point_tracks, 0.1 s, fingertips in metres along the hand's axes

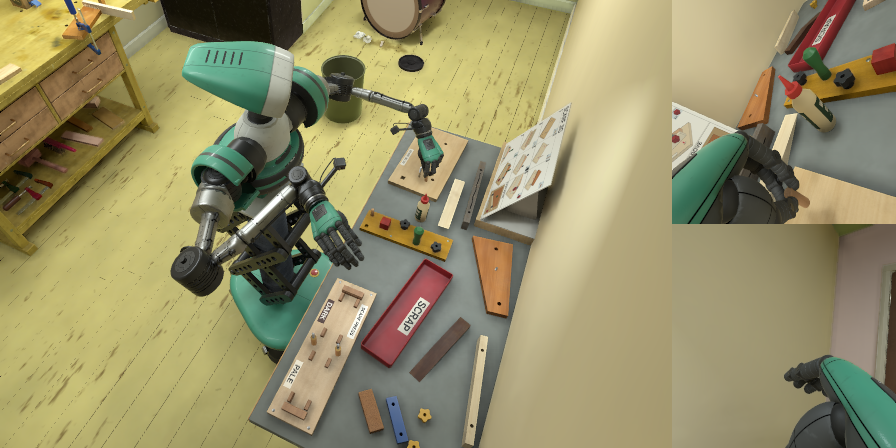R 49 58 1067, 65 74 16, -5 25 -97, 96, tips 15 -12 123, 21 106 124, 4 106 125, -13 107 122, -28 104 102. L 334 -192 1737, 11 64 76, -34 -70 63, 0, tips 15 -39 124, 24 -57 126, 6 -51 124, -10 -43 56, -22 -42 51. Base. Camera 1375, 0 -59 -81
0: (322.1, 208.9, 1.047)
1: (356.6, 241.1, 1.123)
2: (356.4, 256.7, 1.011)
3 thumb: (0.015, -0.012, 0.123)
4 index: (0.021, 0.106, 0.124)
5 middle: (0.004, 0.106, 0.125)
6 ring: (-0.013, 0.107, 0.122)
7 little: (-0.028, 0.104, 0.102)
10: (426.6, 146.5, 1.645)
11: (424.1, 169.5, 1.743)
12: (426.7, 172.9, 1.731)
13 thumb: (0.015, -0.039, 0.124)
14 index: (0.024, -0.057, 0.126)
15 middle: (0.006, -0.051, 0.124)
16 ring: (-0.010, -0.043, 0.056)
17 little: (-0.022, -0.042, 0.051)
base: (0.000, 0.000, 0.000)

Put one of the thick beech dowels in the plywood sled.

0: (322.3, 209.0, 1.048)
1: (356.8, 241.1, 1.123)
2: (356.6, 256.7, 1.011)
10: (436.5, 143.3, 1.665)
11: (431.0, 165.9, 1.764)
12: (433.8, 169.3, 1.753)
13 thumb: (0.017, -0.048, 0.121)
14 index: (0.021, -0.048, 0.123)
15 middle: (0.006, -0.052, 0.125)
17 little: (-0.021, -0.041, 0.052)
